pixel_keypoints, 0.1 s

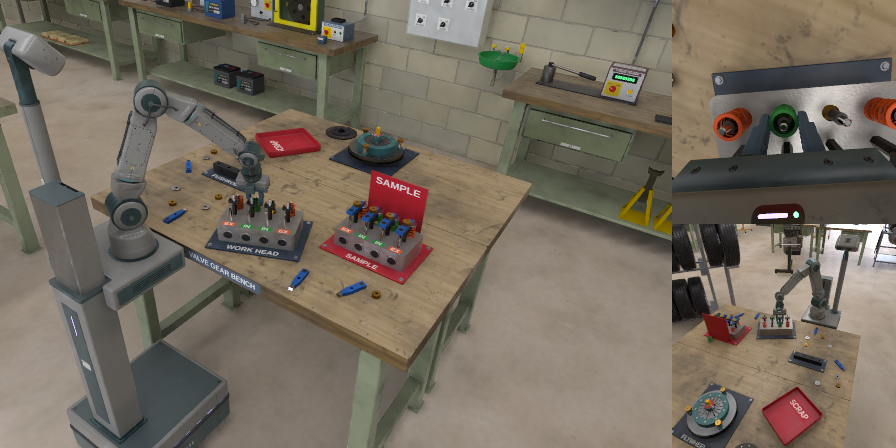R -297 -85 1856, -3 67 74, 99 14 -9, 34. Base. Camera 2050, 6 -83 -55

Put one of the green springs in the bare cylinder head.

R416429500410463500428466500 B500500500
